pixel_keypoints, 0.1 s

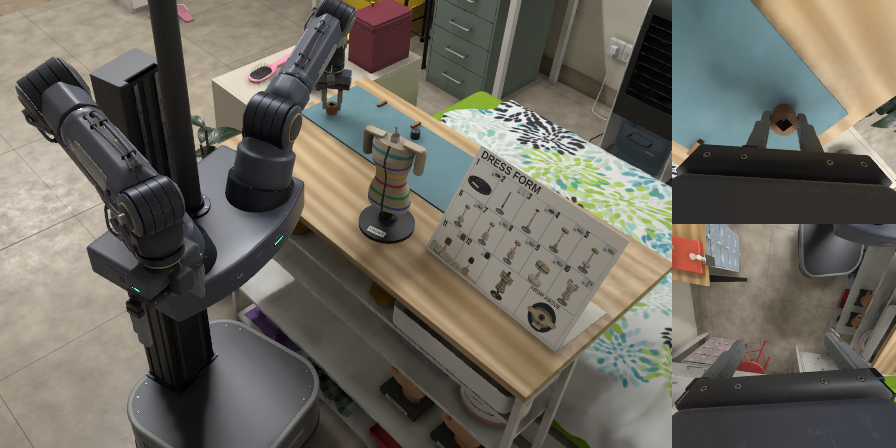R -256 139 1145, -3 73 68, 55 -56 62, 110. L -13 -370 2280, -2 73 68, -99 -12 10, 35. Base. Camera 1320, 3 -73 -68

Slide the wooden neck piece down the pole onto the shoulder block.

R327551500308671500364593500 L496260491487309491503312491 B500500500
